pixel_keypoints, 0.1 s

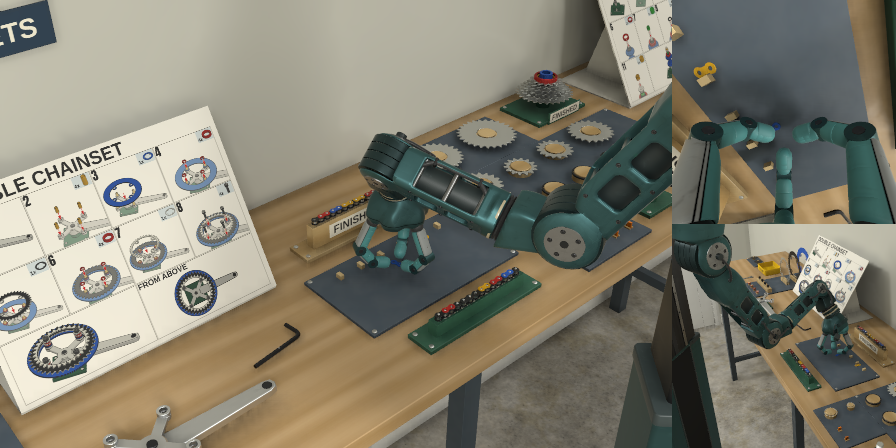R 98 65 1384, 3 83 56, -27 55 -79, 23, tips 0 -20 137, 17 10 137, -17 10 136. Base. Camera 843, -3 -83 -56

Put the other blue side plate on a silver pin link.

R559456505564541502553559508t500501500i499500500m500500500 B500500500
